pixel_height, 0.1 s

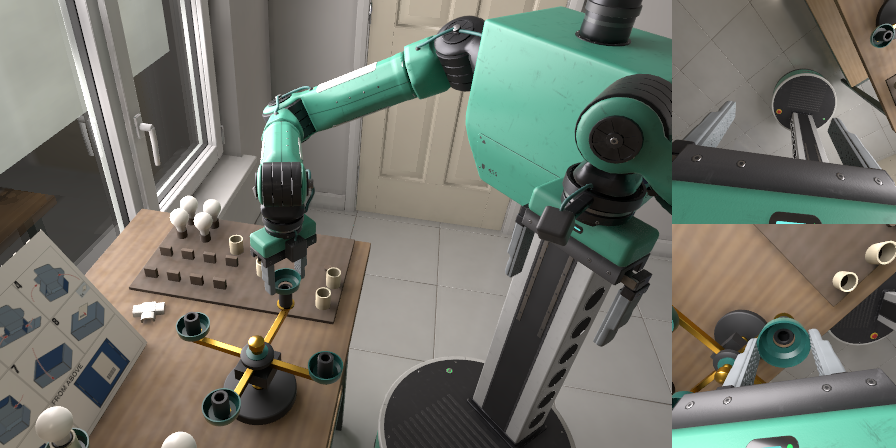R -68 661 703, 0 100 0, 75 0 66, 57. L 260 397 407, 0 100 0, -54 0 84, 110. Base. Camera 840, 2 60 80, 100 -4 0

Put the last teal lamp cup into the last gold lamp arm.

R284283168500500500495 L557296443 B500500500
